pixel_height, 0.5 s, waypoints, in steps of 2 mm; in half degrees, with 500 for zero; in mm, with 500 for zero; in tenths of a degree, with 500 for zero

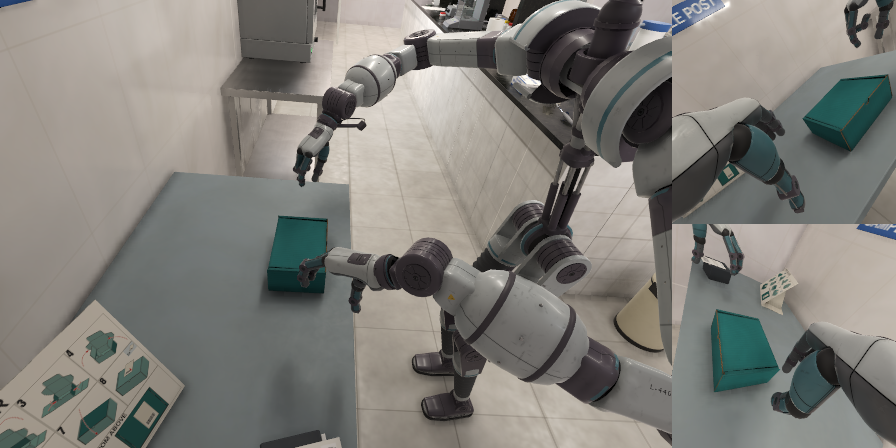R -38 612 973, -11 99 -13, -62 -17 -76, 22, tips 22 28 153, 22 88 154, 8 54 92. L 41 621 531, -25 96 11, 87 27 -40, 102, tips 21 5 153, 30 -117 154, 6 -119 154. Base. Camera 1575, 5 63 78, 100 -8 0

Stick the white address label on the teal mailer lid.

R307178481500500500500t500500500i500500500m500500500 L349337477504470515467t500486500i500520500m500521500 B500500500
